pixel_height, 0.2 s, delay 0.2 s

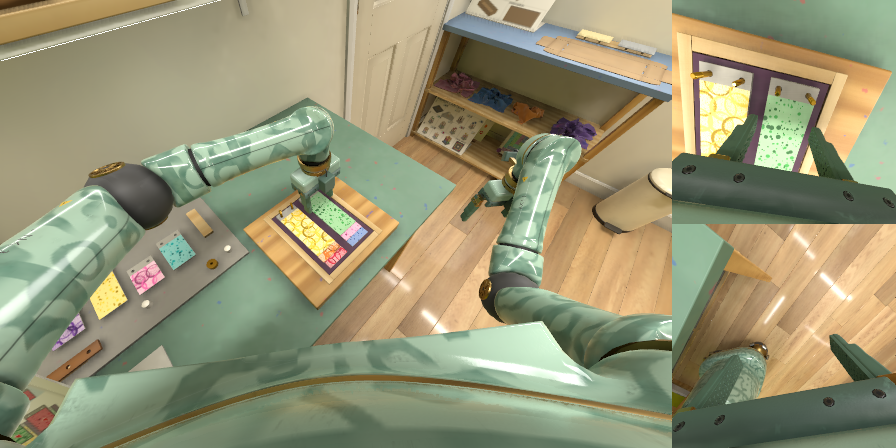R 415 518 342, 0 100 0, 99 0 11, 110. L -45 470 356, 0 100 0, 70 0 72, 65. Base. Camera 533, 0 86 51, 100 0 0

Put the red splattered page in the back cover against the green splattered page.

R485213015 L297201090 B500500500
